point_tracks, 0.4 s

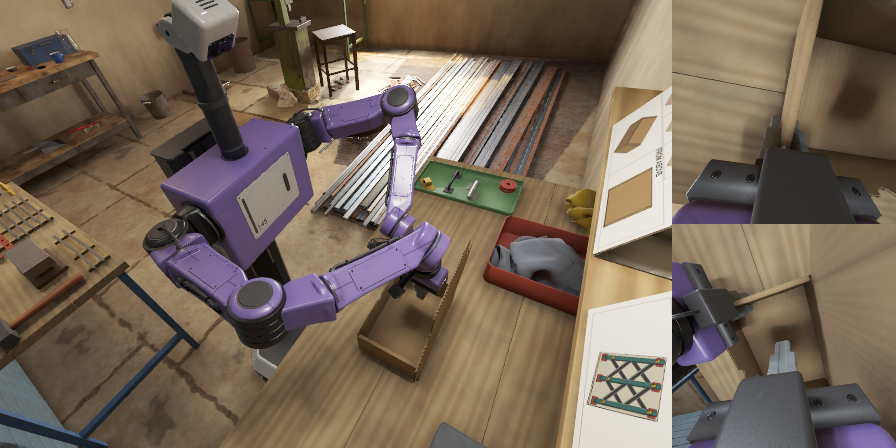R 216 170 785, 18 61 77, 76 41 -51, 0. L 218 159 917, 30 74 60, -54 65 -54, 13. Base. Camera 815, -13 -70 -71
0: (423.0, 266.8, 0.693)
1: (417.9, 289.2, 0.790)
2: (425.1, 293.3, 0.780)
10: (402.6, 249.0, 0.845)
11: (407.4, 281.7, 0.908)
12: (412.0, 273.3, 0.926)
base: (0.000, 0.000, 0.000)

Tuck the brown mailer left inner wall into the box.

0: (433.7, 249.4, 0.744)
1: (428.4, 272.0, 0.842)
2: (435.7, 274.9, 0.833)
10: (402.3, 250.0, 0.845)
11: (407.5, 281.8, 0.910)
12: (411.7, 273.9, 0.926)
